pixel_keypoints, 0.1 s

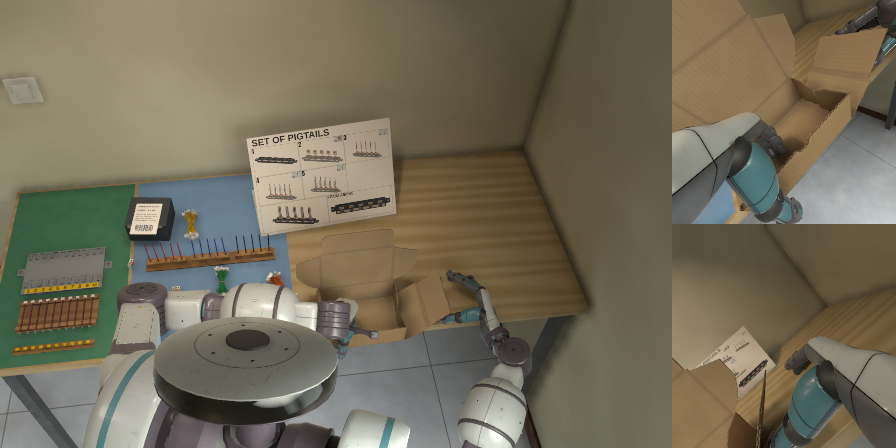R 294 196 1835, -88 -18 44, 41 -75 52, 119, tips 20 -14 151, 30 128 154, 6 131 154. L 23 298 1787, -3 71 71, -14 70 -70, 81, tips 21 -8 153, 30 -108 155, 6 -109 155. Base. Camera 2403, 1 -63 -78

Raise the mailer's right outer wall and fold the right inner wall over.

R644613505593628496605573502t502501501i500502500m500499500 L509627504505691503509649501t500501500i500501501m501500501 B500500500
